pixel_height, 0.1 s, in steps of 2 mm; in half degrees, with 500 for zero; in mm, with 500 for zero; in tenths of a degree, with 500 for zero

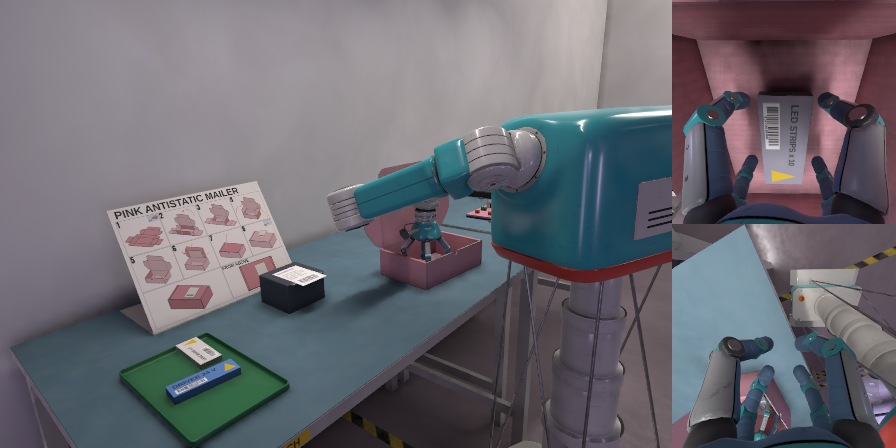R 564 336 1239, -8 100 -4, -37 -7 -93, 35, tips 0 -24 123, 25 0 123, 0 24 123, -25 0 123. L 228 456 1179, 0 100 -1, -100 0 9, 95, tips 0 54 123, 54 0 123, 0 -55 123, -57 0 123. Base. Camera 1282, -1 27 96, 100 5 0

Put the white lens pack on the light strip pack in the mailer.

R539210473500500500499t500500500i500500500m500500500r500500500 L425247437500500500499t500500500i500500500m500500500r503500500 B500500500
